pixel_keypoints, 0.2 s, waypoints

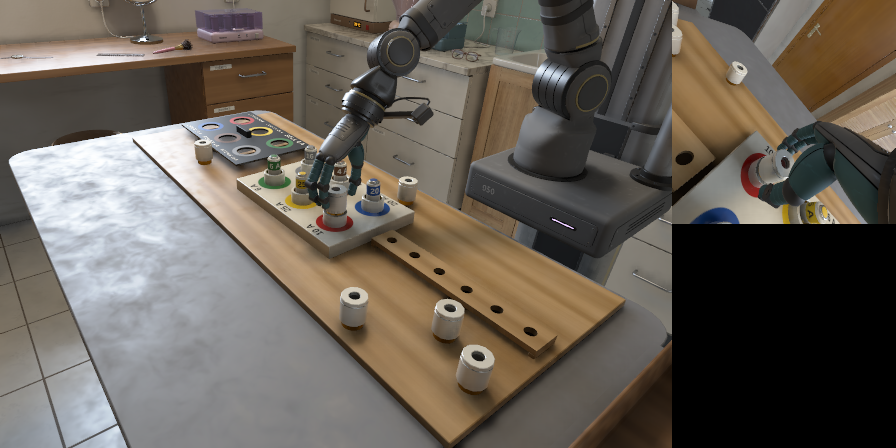R 2 -44 707, -4 84 53, -75 32 -57, 45, tips 13 10 105, 20 68 106, 6 68 106. Base. Camera 408, 4 -86 -52

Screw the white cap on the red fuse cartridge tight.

R503336497505439504493465485t500499500i500501500m500500500 B500500500
